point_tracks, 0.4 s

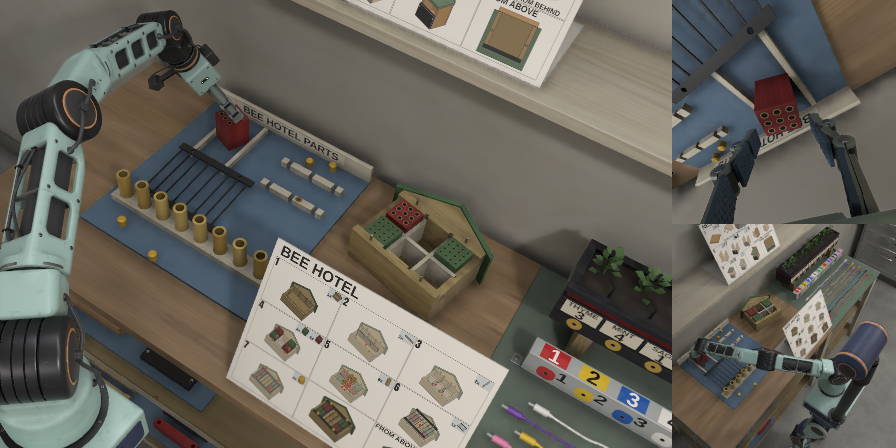R -243 -266 1572, 30 34 89, -59 -67 46, 68. Base. Camera 1201, 9 -62 -78
0: (199.3, 74.2, 1.465)
1: (235.4, 114.6, 1.552)
2: (214.7, 91.3, 1.592)
base: (0.000, 0.000, 0.000)

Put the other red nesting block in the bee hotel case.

0: (201.5, 83.5, 1.483)
1: (237.0, 123.2, 1.569)
2: (216.8, 99.8, 1.609)
